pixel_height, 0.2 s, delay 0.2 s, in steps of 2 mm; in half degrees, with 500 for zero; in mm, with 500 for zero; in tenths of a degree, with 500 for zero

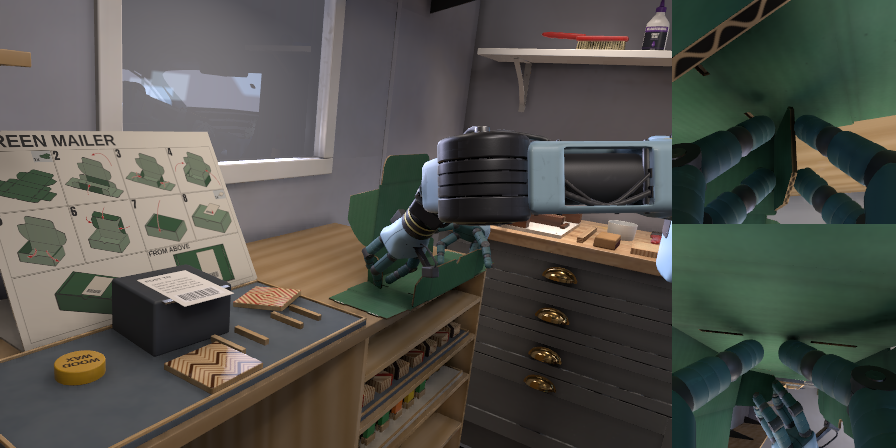R 274 310 1118, -55 59 -59, 78 12 -61, 8, tips 19 -19 131, 19 5 130, -19 89 117, -19 -96 111. L 110 300 955, -33 78 53, -85 0 -52, 11, tips 19 14 131, 19 -13 131, -19 -13 131, -19 14 131. Base. Camera 1226, 2 22 97, 100 -8 0

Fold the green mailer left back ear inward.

R447263451501500500502t500500500i500502502m500500500r500501501 L381271462494515497513t499512500i500488500m500488500r500511500 B500500500
